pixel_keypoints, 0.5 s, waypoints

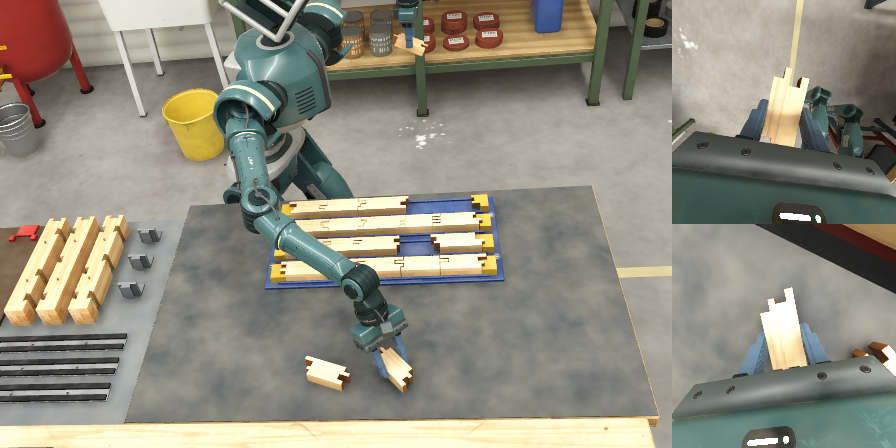R 123 300 1585, 35 87 36, -81 47 -36, 43. L 231 -571 2300, 12 73 68, -19 69 -70, 43. Base. Camera 1332, -12 -72 -68

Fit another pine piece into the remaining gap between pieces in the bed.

R540582501569638504553660503 L571171500572231501574218499 B500500500
